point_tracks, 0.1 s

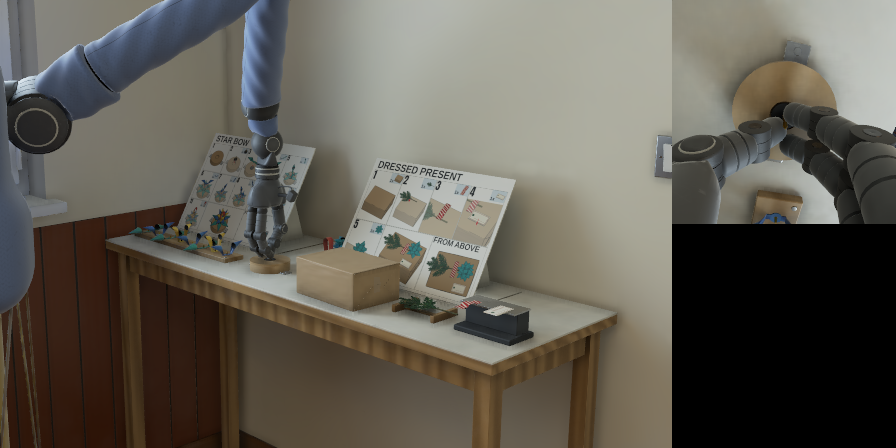R -168 63 2437, -1 98 21, -60 16 -78, 0, tips 0 -9 176, 15 9 178, -15 7 177. Base. Camera 645, 1 -98 -22
0: (266.5, 200.5, 2.413)
1: (269.5, 247.8, 2.445)
2: (264.1, 249.2, 2.429)
3: (0.000, -0.009, 0.176)
4: (0.015, 0.009, 0.178)
5: (-0.015, 0.007, 0.177)
base: (0.000, 0.000, 0.000)

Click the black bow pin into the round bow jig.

0: (266.4, 198.9, 2.411)
1: (269.5, 246.2, 2.443)
2: (264.0, 247.7, 2.427)
3: (0.000, -0.008, 0.175)
4: (0.015, 0.007, 0.177)
